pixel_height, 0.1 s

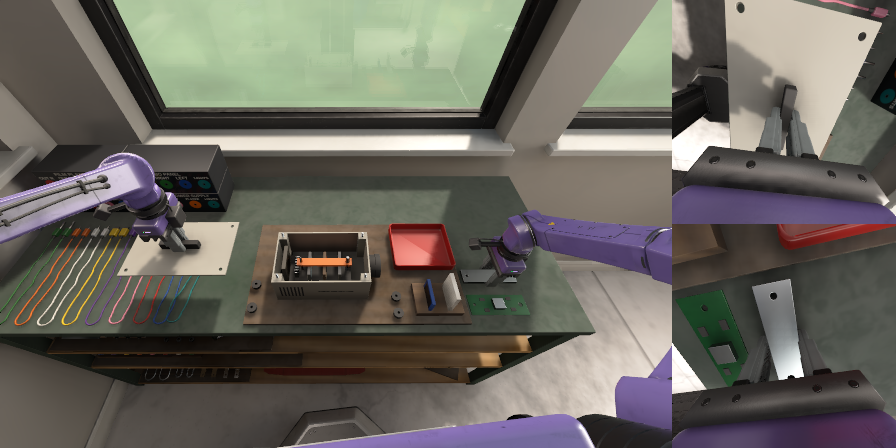R 430 715 384, 0 100 0, -1 0 100, 39. L -366 547 377, 0 100 0, -1 0 100, 13. Base. Head -6 52. Camera 727, 0 78 62, 100 0 0

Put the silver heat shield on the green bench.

R488274012500500500515 L178242180500500500494
